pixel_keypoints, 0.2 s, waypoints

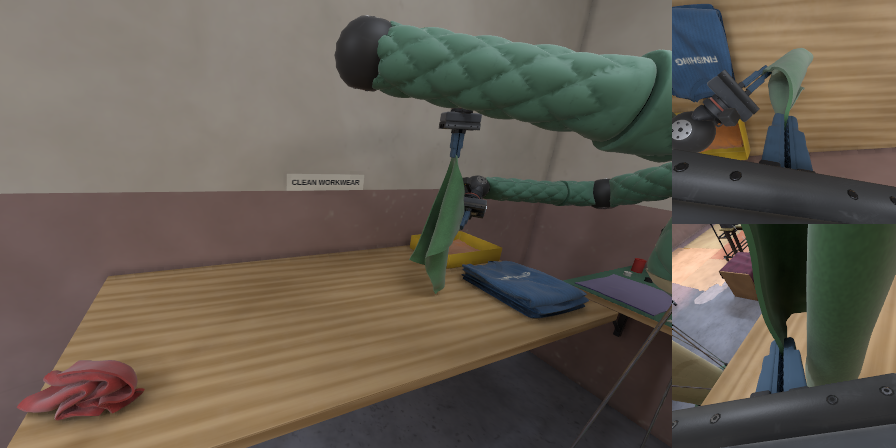R 414 3 1001, -51 67 -54, -83 -21 52, 3. L 374 -220 942, -5 96 27, -99 -2 -11, 3. Base. Camera 531, 7 -96 -28

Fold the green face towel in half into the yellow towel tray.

R638453498628489510625488505 L617334507613394502615393504 B500500500
